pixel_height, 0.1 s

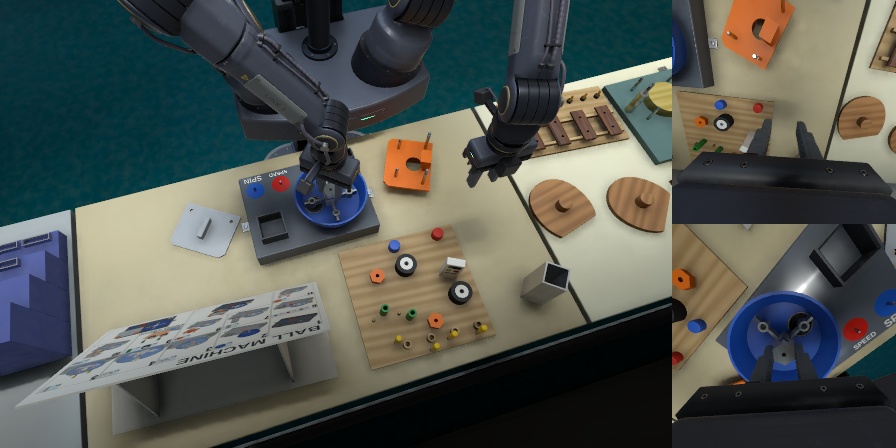R -16 814 451, 0 100 0, -91 0 41, 29. L 286 730 431, 0 100 0, 96 0 29, 35. Base. Camera 913, 0 91 41, 100 0 0

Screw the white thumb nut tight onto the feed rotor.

R330190097500557500497 L482177183500500500500 B500500500
